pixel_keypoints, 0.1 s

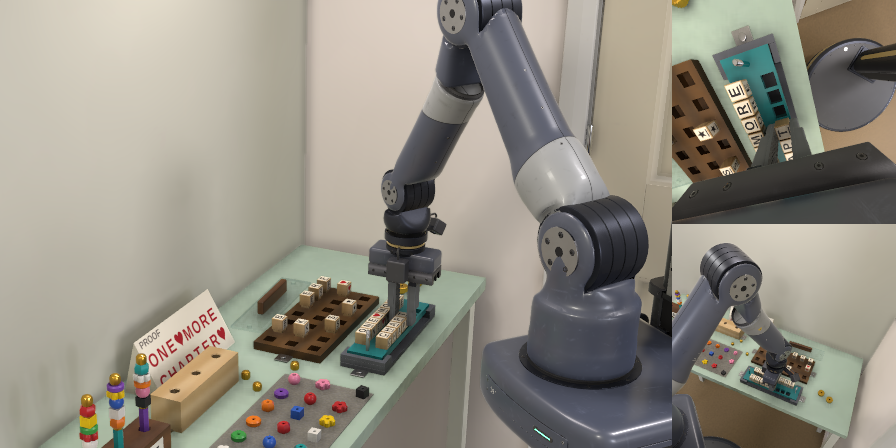R 111 152 1864, -2 94 35, 92 16 -37, 19. Base. Camera 836, 2 -94 -35

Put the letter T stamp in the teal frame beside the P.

R568535500551631501579639499 B500500500
